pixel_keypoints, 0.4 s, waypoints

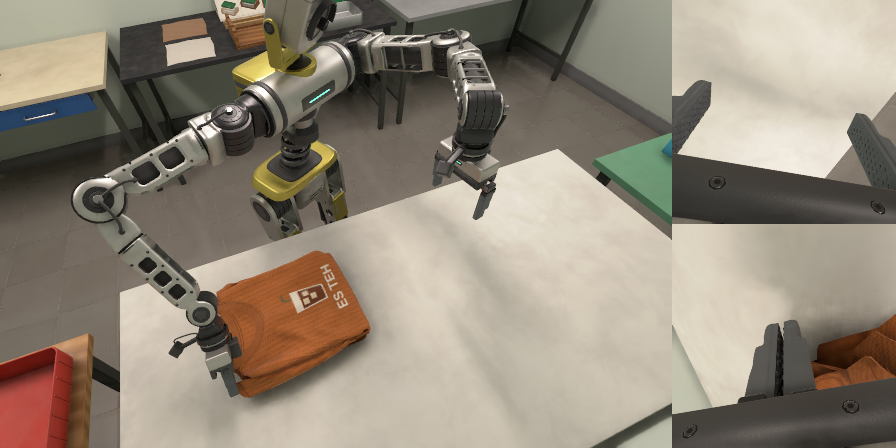R -235 376 811, 24 94 24, -32 -16 93, 3. L 258 -60 758, 7 64 77, -53 -63 57, 110. Base. Camera 912, -4 -63 -78

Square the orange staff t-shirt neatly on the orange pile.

R378675504396744507397739499 L630390500598432500642485499 B500500500
